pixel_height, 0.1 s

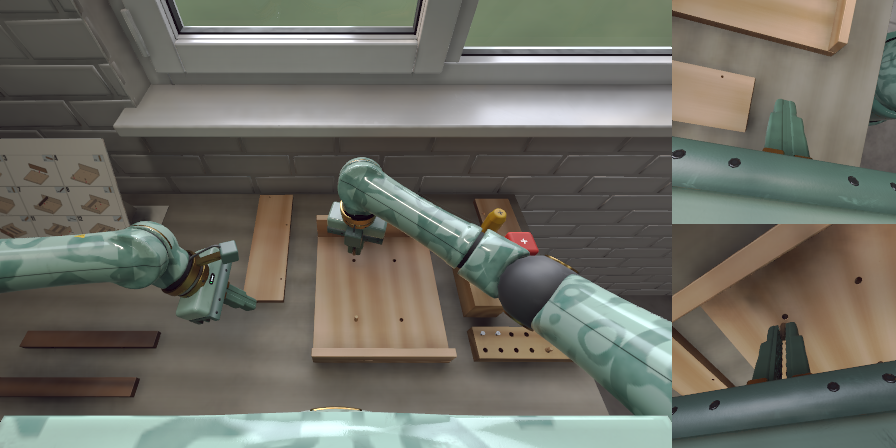R 43 592 349, 0 100 0, 96 0 -26, 6. L -162 549 206, 49 87 -1, 0 -1 -100, 0. Base. Head 0 55. Camera 664, 0 82 57, 100 0 0

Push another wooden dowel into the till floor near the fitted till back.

R354248067500500500494 L247303115 B500500500 E500500
